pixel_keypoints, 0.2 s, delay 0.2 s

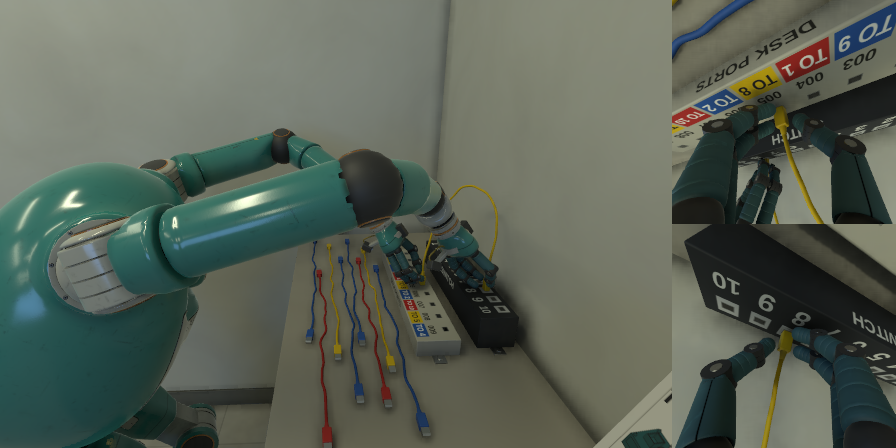R 314 120 795, 60 73 32, -44 -4 90, 18, tips 0 -18 145, 12 17 146, -12 18 146. L 198 119 902, 59 78 21, 39 -50 77, 19, tips 0 18 146, 12 -17 147, -12 -18 147. Base. Camera 479, -1 -94 -33

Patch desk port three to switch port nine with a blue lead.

R605493478639558483627556476t500500500i500500500m500500500 L541484493567539495563550504t500500500i500500500m500500500 B500500500
